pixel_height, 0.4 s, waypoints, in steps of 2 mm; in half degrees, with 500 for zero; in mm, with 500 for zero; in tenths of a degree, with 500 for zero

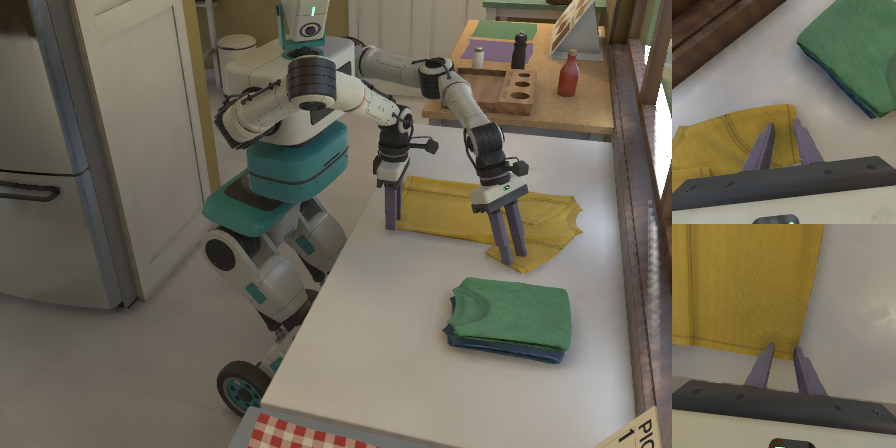R 111 827 1331, 1 100 0, -30 0 -95, 36. L 359 824 1170, 26 91 -32, -78 0 -63, 35. Base. Camera 1601, -2 53 85, 100 3 0

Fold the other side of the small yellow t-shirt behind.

R392220386500500501495 L513255386501500500496 B500500500
